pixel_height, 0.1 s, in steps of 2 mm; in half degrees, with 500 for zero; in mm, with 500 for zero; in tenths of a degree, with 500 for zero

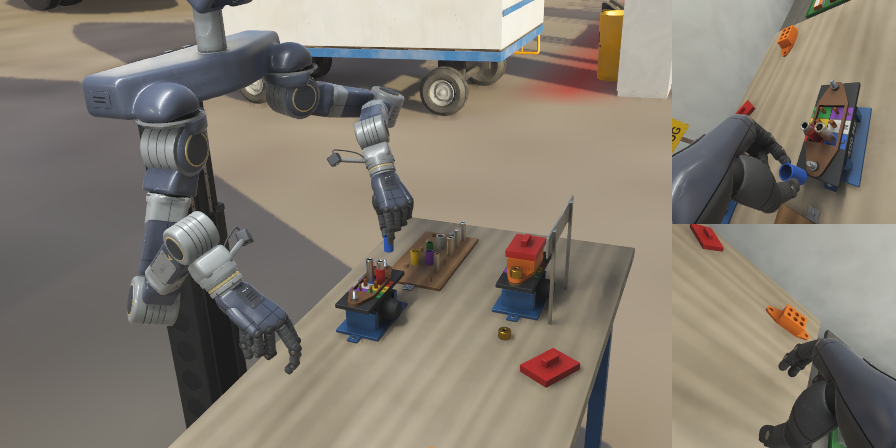R -156 661 980, 0 100 0, 88 0 -47, 69, tips 15 5 125, 24 88 126, 6 89 126, -10 40 66, -21 39 60. L 70 660 1424, 1 100 0, -29 0 96, 7, tips 15 -31 124, 16 -61 126, 7 -44 64, -10 -41 57, -22 -40 52. Base. Camera 1668, -3 40 92, 100 7 0

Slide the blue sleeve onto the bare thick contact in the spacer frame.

R269356503500500500501t500500500i500500500m500500500r500500500l500500500 L376231517500500500493t501488496i502512496m500499499r500499499l500500500 B500500500
